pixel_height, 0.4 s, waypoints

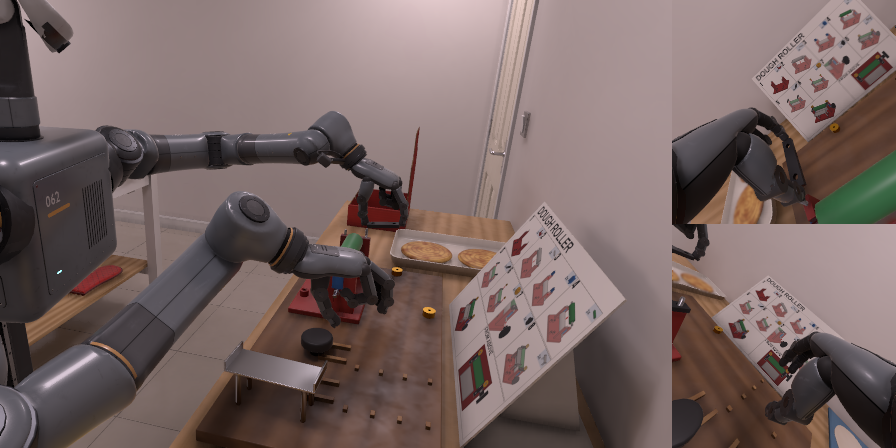R 55 355 625, 37 93 6, 92 -38 14, 56, tips 17 10 123, 27 83 125, 6 83 125, -13 41 67. L 129 324 968, 18 98 0, -96 17 24, 46, tips 16 -3 124, 27 -86 125, 6 -45 65, -13 -42 58. Camera 509, 2 33 94, 100 -7 0

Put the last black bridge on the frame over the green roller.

R356308154500501499500t500500500i500500500m500500500r500500500 L357214178498484520485t500493500i499507500m500500500r500500500
